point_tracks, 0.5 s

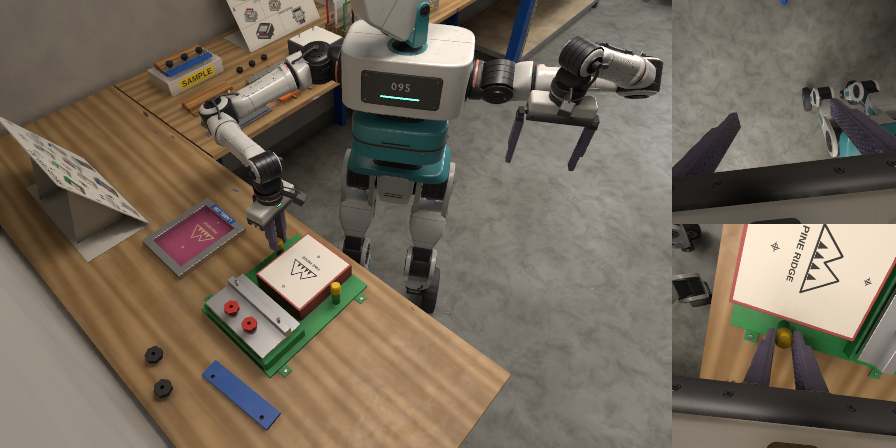R -151 46 1233, 2 66 75, -55 63 -55, 23. L 474 -149 1098, 2 66 75, -97 -16 17, 128. Base. Camera 1026, -2 -66 -75
0: (271.4, 209.3, 1.143)
1: (282.0, 235.5, 1.244)
2: (271.9, 246.2, 1.221)
10: (556.3, 115.9, 1.008)
11: (506.3, 154.6, 1.110)
12: (573.0, 163.2, 1.086)
base: (0.000, 0.000, 0.000)

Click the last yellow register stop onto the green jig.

0: (271.4, 209.1, 1.143)
1: (283.7, 233.4, 1.249)
2: (270.1, 247.9, 1.217)
10: (556.2, 116.0, 1.008)
11: (506.2, 154.6, 1.111)
12: (572.9, 163.3, 1.086)
